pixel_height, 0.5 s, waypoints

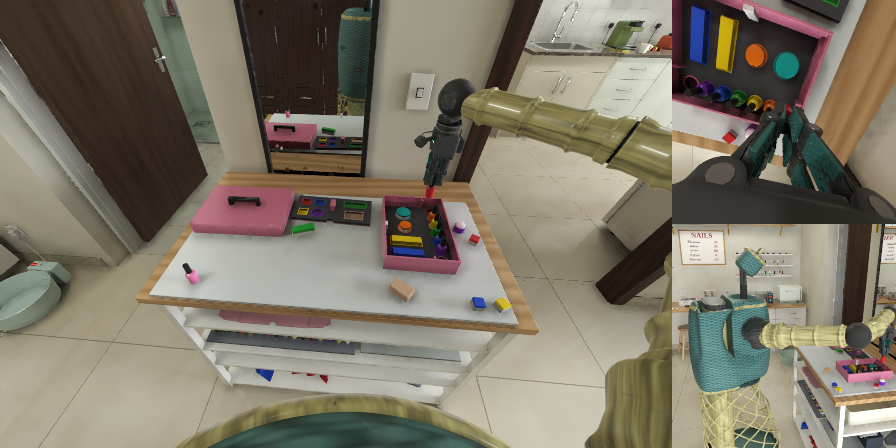R 297 449 692, 0 100 -1, 10 1 100, 9. Base. Head -7 43. Camera 616, 0 68 73, 100 0 0

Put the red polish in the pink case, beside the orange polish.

R436190114500500499498 B500500500
